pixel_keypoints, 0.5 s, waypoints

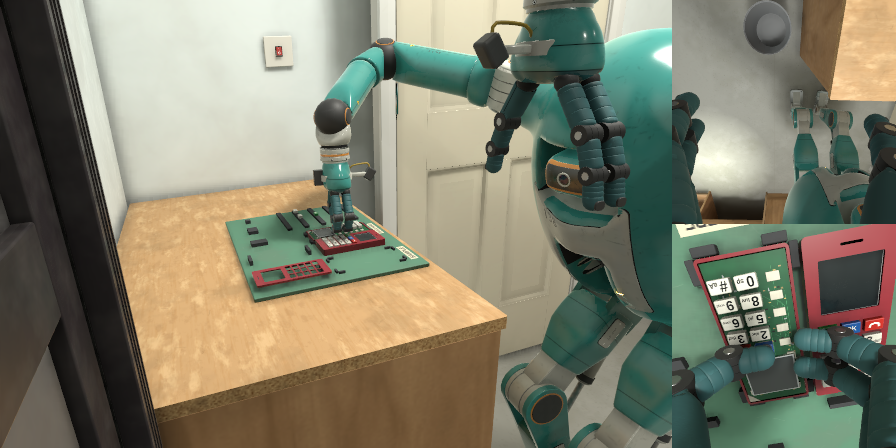R 6 13 949, 6 96 28, 22 26 -94, 13, tips 0 -15 128, 12 15 131, -12 14 130. L 203 -50 443, 5 94 34, -31 -31 90, 126, tips 0 75 145, 12 -74 147, -12 -74 147. Base. Camera 354, -5 -94 -33

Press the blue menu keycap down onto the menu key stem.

R499434507500512509505520503t500499504i500500500m500500500 L716230500 B500500500
